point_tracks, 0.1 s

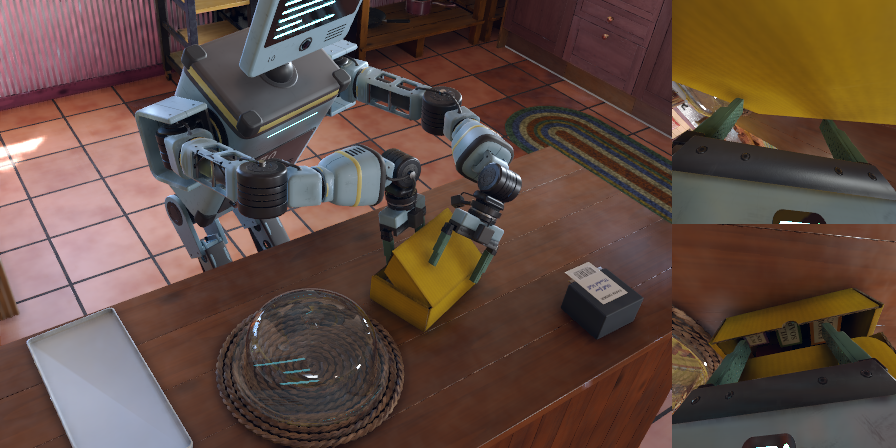R 158 58 1560, 12 84 52, 65 -47 60, 100. L 259 97 1501, -44 89 12, 83 35 44, 108. Base. Camera 1104, 5 -78 -63
0: (401.0, 202.9, 1.498)
1: (388.7, 261.7, 1.524)
2: (420.0, 235.8, 1.596)
10: (479.5, 218.4, 1.487)
11: (475.8, 276.8, 1.529)
12: (431.6, 257.9, 1.474)
base: (0.000, 0.000, 0.000)

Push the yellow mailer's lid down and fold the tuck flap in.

0: (401.3, 202.9, 1.497)
1: (389.3, 261.7, 1.524)
2: (420.4, 235.7, 1.596)
10: (475.1, 217.9, 1.483)
11: (473.8, 275.1, 1.532)
12: (427.7, 259.3, 1.479)
